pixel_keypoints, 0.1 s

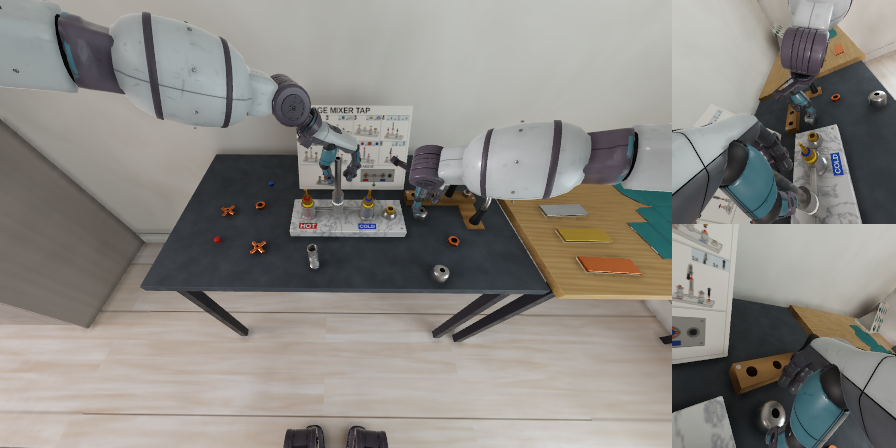R 303 -70 767, 1 61 79, 78 -50 37, 60, tips 21 18 153, 34 98 154, 9 99 155. L 11 -140 655, 0 62 79, -91 33 -26, 31, tips 21 -32 153, 33 -83 155, 9 -84 155. Base. Head 1 52. Camera 1408, 0 -62 -78

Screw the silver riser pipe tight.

R599427499580475502593461497t500500500i500500500m500500500 L504371498497432496509423500t500500500i500500500m500500500 B500500500
